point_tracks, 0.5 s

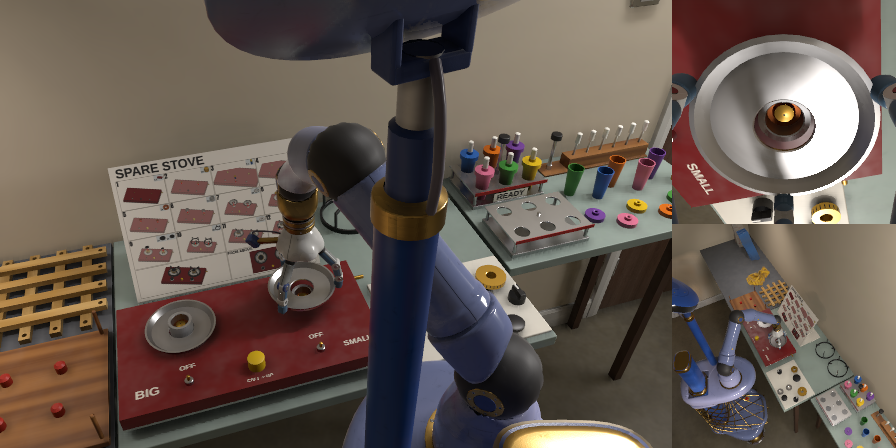R -68 120 1188, 0 78 62, 47 -55 69, 131, tips 0 -75 147, 63 37 147, -62 36 147. Base. Camera 948, -1 -78 -63
0: (298.8, 236.5, 1.114)
1: (281.6, 305.9, 1.136)
2: (319.3, 259.8, 1.240)
3: (0.000, -0.075, 0.147)
4: (0.063, 0.037, 0.147)
5: (-0.062, 0.036, 0.147)
base: (0.000, 0.000, 0.000)

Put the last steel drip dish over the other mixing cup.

0: (299.8, 248.2, 1.132)
1: (285.0, 313.8, 1.159)
2: (318.3, 272.1, 1.253)
3: (0.000, -0.064, 0.150)
4: (0.048, 0.027, 0.150)
5: (-0.047, 0.027, 0.150)
